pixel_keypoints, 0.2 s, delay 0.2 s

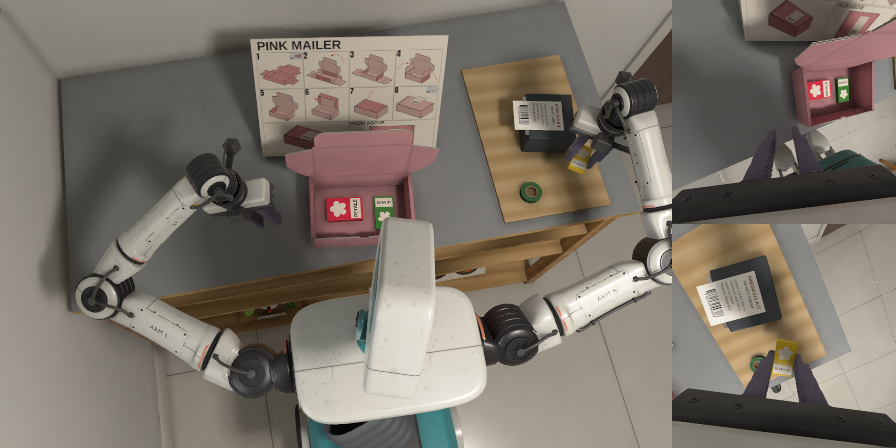R 543 -146 1367, 0 32 95, 91 39 -13, 34. L -143 -9 1303, 30 29 91, 95 -14 -27, 30. Base. Camera 1373, 0 -32 -95

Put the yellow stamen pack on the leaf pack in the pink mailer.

R712391491684423490705430492 L407465500 B500500500
